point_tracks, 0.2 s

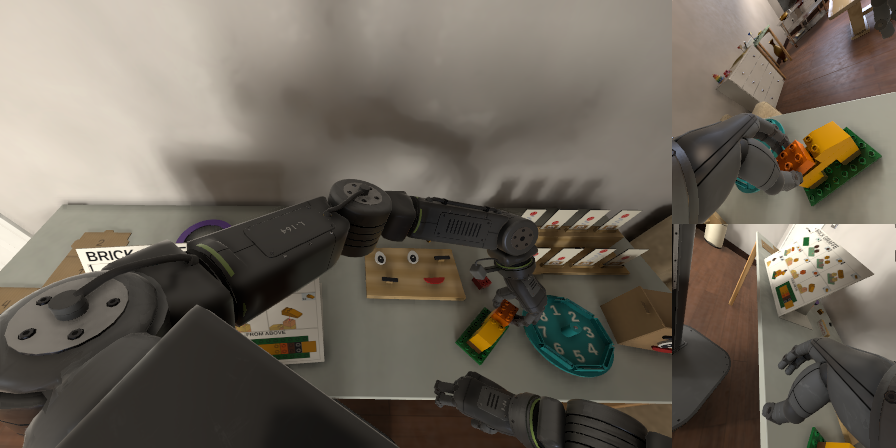R 213 325 457, 0 64 77, -82 -45 37, 47, tips 13 9 104, 20 68 105, 5 69 105, -9 34 55, -18 32 50. L 366 188 561, 1 63 78, -65 -58 48, 26, tips 14 -18 105, 20 -57 105, 6 -56 106, -9 -36 47, -18 -34 44. Base. Head 31 50. Camera 1406, 0 -64 -77
0: (488.7, 401.5, 0.365)
1: (476.8, 423.6, 0.445)
2: (438.9, 396.5, 0.469)
3: (0.013, 0.009, 0.104)
4: (0.020, 0.068, 0.105)
5: (0.005, 0.069, 0.105)
6: (-0.009, 0.034, 0.055)
7: (-0.018, 0.032, 0.050)
10: (539.9, 286.1, 0.468)
11: (496.4, 303.2, 0.572)
12: (517.3, 319.3, 0.550)
13: (0.014, -0.018, 0.105)
14: (0.020, -0.057, 0.105)
15: (0.006, -0.056, 0.106)
16: (-0.009, -0.036, 0.047)
17: (-0.018, -0.034, 0.044)
base: (0.000, 0.000, 0.000)
head: (0.541, 0.878)

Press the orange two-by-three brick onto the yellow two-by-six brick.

0: (488.5, 401.3, 0.365)
1: (476.7, 423.5, 0.445)
2: (438.9, 396.4, 0.469)
10: (540.0, 286.2, 0.467)
11: (499.7, 305.8, 0.568)
12: (513.8, 316.7, 0.553)
13: (0.016, -0.043, 0.097)
14: (0.019, -0.045, 0.102)
15: (0.004, -0.045, 0.101)
16: (-0.009, -0.035, 0.047)
17: (-0.017, -0.032, 0.045)
